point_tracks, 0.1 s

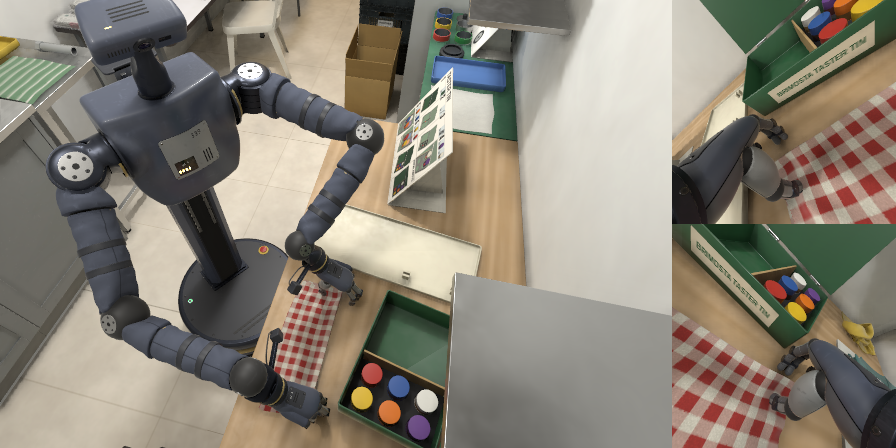R -69 426 905, -1 59 81, 97 21 -14, 36, tips 15 21 124, 23 73 126, 6 72 125, -10 40 66, -22 39 58. L 6 202 1072, -1 59 81, -97 -22 14, 66, tips 15 -6 124, 23 -87 125, 6 -87 125, -10 -40 66, -22 -40 58. Base. Camera 1002, 0 -59 -81
0: (302.9, 391.7, 0.809)
1: (294.5, 400.6, 0.909)
2: (317.3, 407.3, 0.901)
3: (0.015, 0.021, 0.124)
4: (0.023, 0.073, 0.126)
5: (0.006, 0.072, 0.125)
6: (-0.010, 0.040, 0.066)
7: (-0.022, 0.039, 0.058)
10: (337.9, 274.7, 0.975)
11: (322.3, 291.5, 1.078)
12: (351.9, 299.1, 1.066)
13: (0.015, -0.006, 0.124)
14: (0.023, -0.087, 0.125)
15: (0.006, -0.087, 0.125)
16: (-0.010, -0.040, 0.066)
17: (-0.022, -0.040, 0.058)
base: (0.000, 0.000, 0.000)

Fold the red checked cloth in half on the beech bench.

0: (304.3, 391.6, 0.807)
1: (295.9, 400.5, 0.908)
2: (318.5, 407.1, 0.900)
4: (0.023, 0.072, 0.126)
7: (-0.022, 0.039, 0.060)
10: (339.1, 274.4, 0.973)
11: (323.3, 291.2, 1.077)
12: (353.2, 298.9, 1.064)
13: (0.015, -0.006, 0.125)
17: (-0.021, -0.040, 0.058)
